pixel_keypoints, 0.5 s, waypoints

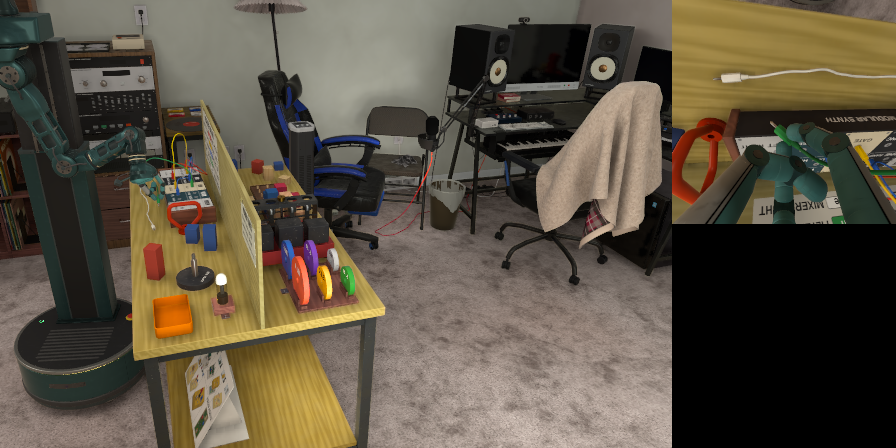R -678 -100 2112, 24 74 63, 8 -66 74, 21, tips 0 29 104, 11 6 154, -12 7 153. Base. Camera 1792, 3 -89 -45

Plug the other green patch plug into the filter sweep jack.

R312421500329453514331444505t500500500i491495496m510495495 B500500500
